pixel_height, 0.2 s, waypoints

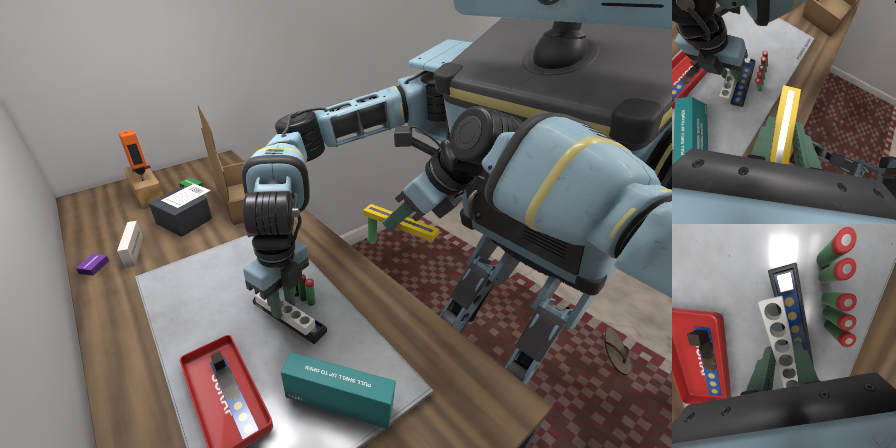R -114 517 474, 0 100 -2, 62 2 79, 26. L 94 350 516, -46 82 35, 62 1 79, 24. Base. Camera 591, -2 57 82, 100 3 0

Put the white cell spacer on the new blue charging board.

R291300070499500500494 L395217242500500500490 B500500500
